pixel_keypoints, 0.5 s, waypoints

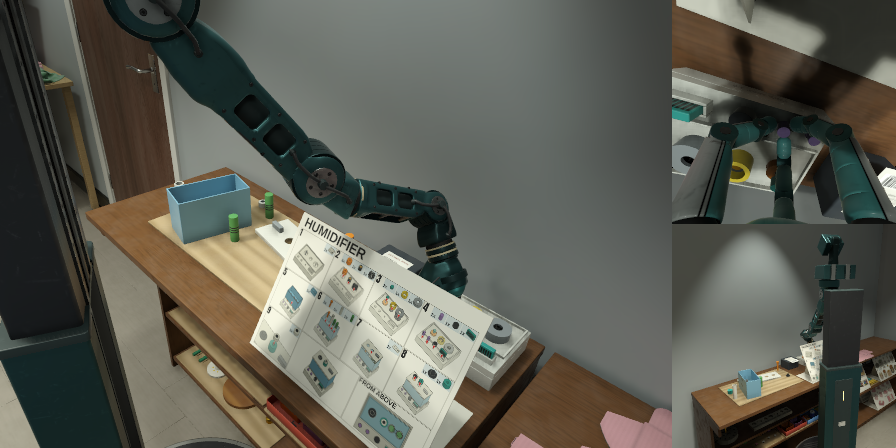R 204 201 1002, -5 85 52, -56 -46 69, 19, tips 0 -19 152, 15 9 152, -15 9 152. Base. Camera 752, 5 -85 -52

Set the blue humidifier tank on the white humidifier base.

R608563491606642489590623494t500497501i504502501m497502501 B500500500
